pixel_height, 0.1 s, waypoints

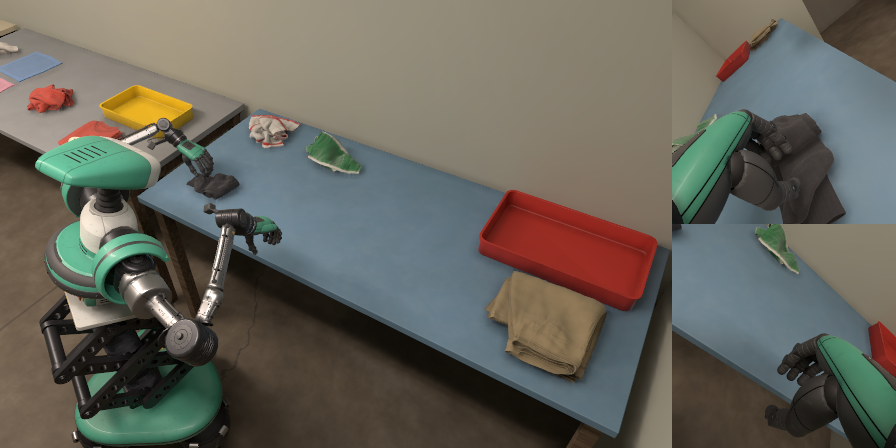R -256 1127 1118, -1 100 0, 54 0 84, 40, tips 15 19 124, 21 74 125, 4 75 126, -12 75 122, -28 77 109. L -553 1243 1615, 18 98 -12, -84 22 49, 30, tips 15 -24 124, 21 -69 126, 4 -69 125, -12 -69 122, -28 -72 109. Base. Camera 1296, -2 68 73, 100 3 0

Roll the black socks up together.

R260244168500500500501t500499500i500499500m501500500l500501500 L199173055504500507499t500501500i500500500m500500500r500499500l500500500 B500500500
